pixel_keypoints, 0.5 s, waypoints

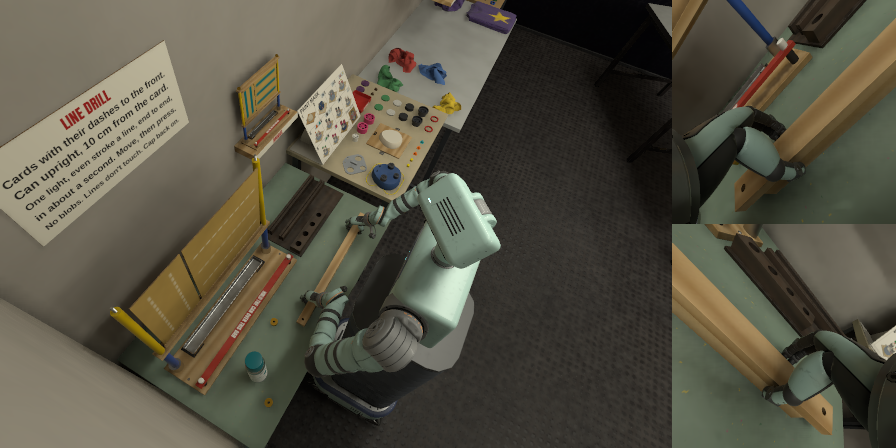R 83 29 1727, -10 54 84, -89 -43 17, 39, tips 13 14 104, 18 65 105, 3 65 105. L -96 319 1519, -9 54 84, 89 43 -18, 39, tips 13 -14 104, 18 -66 106, 3 -65 106. Base. Camera 1481, 10 -54 -84

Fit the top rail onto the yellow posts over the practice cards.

R521487500522511501512505499t500499500i500493500m500491500 L477599500481620501470612499t500499500i500509500m500505500 B500500500
